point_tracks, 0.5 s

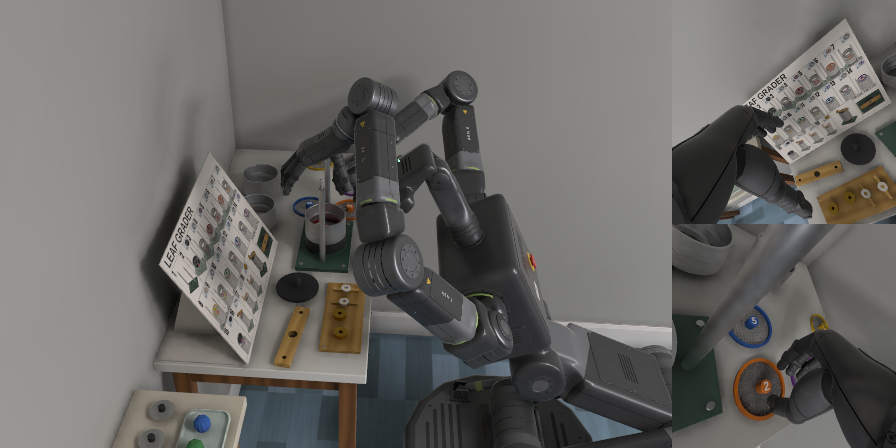R 35 -81 1939, 9 76 65, -67 -43 60, 34, tips 15 22 125, 21 71 125, 4 71 125, -13 72 121, -28 74 109. L -35 -78 1438, 0 81 59, 100 4 -7, 96, tips 15 12 123, 21 -106 124, 4 -106 125, -13 -107 122, -28 -104 102. Base. Camera 1132, 0 -81 -59
0: (344.5, 156.0, 1.861)
1: (355.2, 196.8, 1.923)
2: (341.4, 188.6, 1.955)
3: (0.015, 0.022, 0.125)
4: (0.021, 0.071, 0.125)
5: (0.004, 0.071, 0.125)
6: (-0.013, 0.072, 0.121)
7: (-0.028, 0.074, 0.109)
10: (316.0, 130.3, 1.367)
11: (346.4, 185.0, 1.434)
12: (288.2, 182.7, 1.442)
13: (0.015, 0.012, 0.123)
14: (0.021, -0.106, 0.124)
15: (0.004, -0.106, 0.125)
16: (-0.013, -0.107, 0.122)
17: (-0.028, -0.104, 0.102)
base: (0.000, 0.000, 0.000)

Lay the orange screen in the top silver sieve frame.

0: (344.2, 167.6, 1.882)
1: (353.2, 206.5, 1.947)
2: (342.9, 200.3, 1.972)
3: (0.015, 0.032, 0.125)
4: (0.021, 0.063, 0.125)
5: (0.004, 0.062, 0.125)
6: (-0.013, 0.064, 0.121)
7: (-0.028, 0.065, 0.109)
10: (316.0, 130.2, 1.367)
11: (346.4, 184.9, 1.434)
12: (288.2, 182.6, 1.442)
